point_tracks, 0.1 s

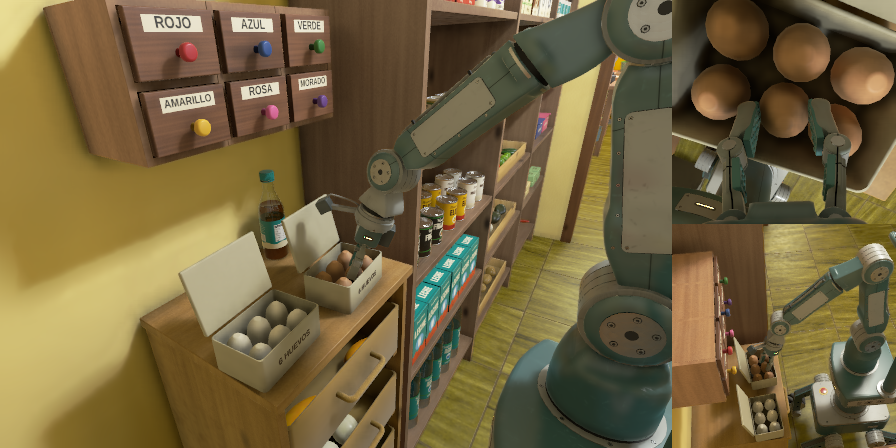R 33 82 715, -31 84 45, 13 -43 90, 31. Camera 429, -4 -91 -42
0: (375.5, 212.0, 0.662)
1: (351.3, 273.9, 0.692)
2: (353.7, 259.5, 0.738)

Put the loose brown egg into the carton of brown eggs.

0: (375.2, 212.5, 0.663)
1: (351.1, 276.9, 0.686)
2: (354.2, 258.3, 0.745)
